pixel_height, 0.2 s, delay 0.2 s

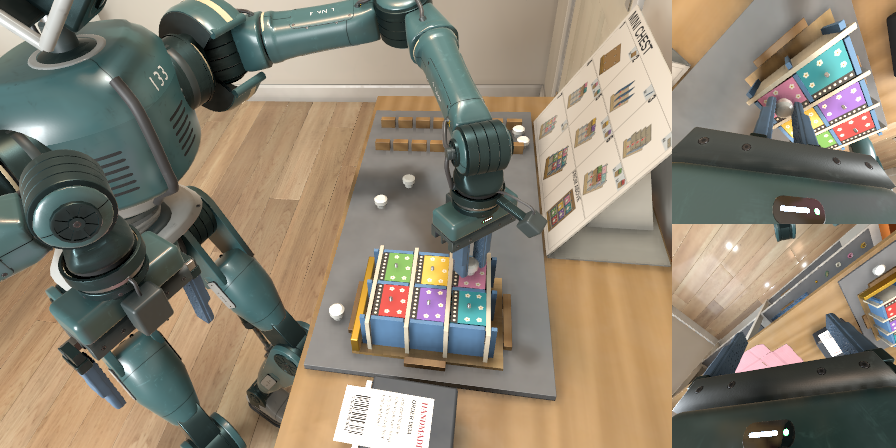R -236 448 312, 0 100 0, 60 0 80, 110. L 132 600 536, 0 100 0, -87 0 -48, 23. Base. Camera 706, -8 68 73, 99 11 0

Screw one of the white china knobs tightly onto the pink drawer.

R159350257 L469262106500610500490 B500500500
